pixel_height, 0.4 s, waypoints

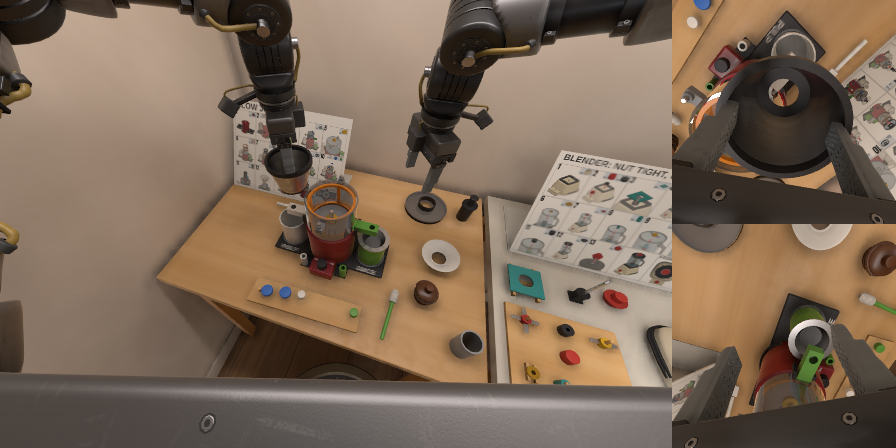R 189 377 423, 0 100 0, 24 0 -97, 76. L -105 341 437, 0 100 1, -20 -1 98, 74. Base. Head 1 53. Camera 669, 0 80 60, 100 0 0

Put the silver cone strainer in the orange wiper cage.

R418173292 L325173304500500500505 B500500500
